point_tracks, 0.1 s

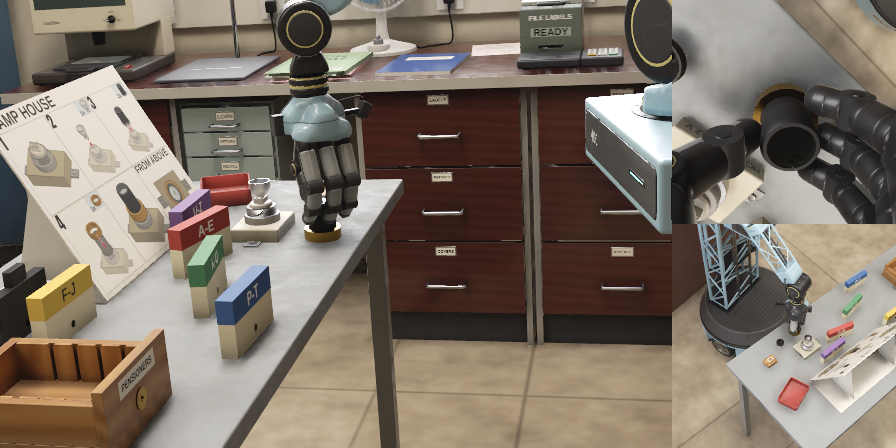R -25 -30 1750, 9 96 28, 41 22 -88, 37, tips 0 -28 174, 30 23 176, 0 33 178, -30 22 176. Camera 1337, -8 -95 -29
0: (312.1, 128.5, 1.716)
1: (311.9, 200.2, 1.775)
2: (326.6, 207.6, 1.724)
3: (0.000, -0.028, 0.174)
4: (0.030, 0.023, 0.176)
5: (0.000, 0.033, 0.178)
6: (-0.030, 0.022, 0.176)

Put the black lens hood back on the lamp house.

0: (308.7, 110.1, 1.709)
1: (309.9, 183.6, 1.760)
2: (321.9, 188.6, 1.724)
3: (0.000, -0.020, 0.173)
4: (0.030, 0.021, 0.176)
5: (0.000, 0.019, 0.175)
6: (-0.030, 0.020, 0.176)
